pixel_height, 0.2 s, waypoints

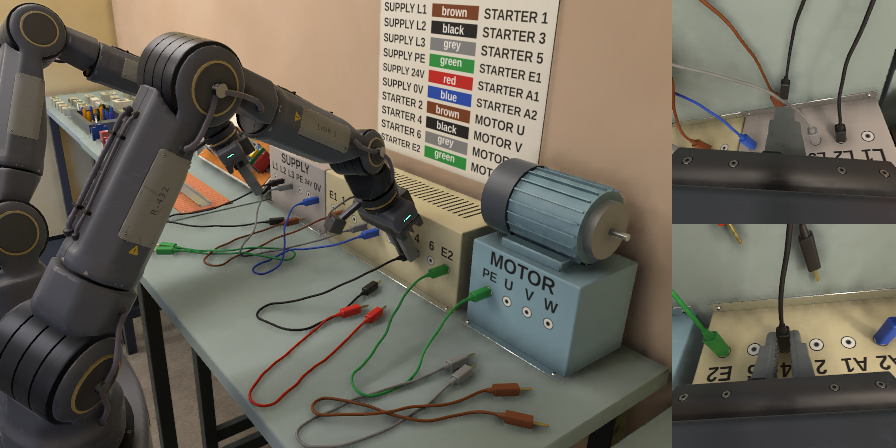R 120 448 941, 41 87 28, -56 0 83, 12. L -174 439 1239, 47 88 9, -20 0 98, 0. Base. Camera 526, 0 39 92, 100 0 0

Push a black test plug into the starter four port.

R406250078500500499509 L265195071500500501500 B500500500
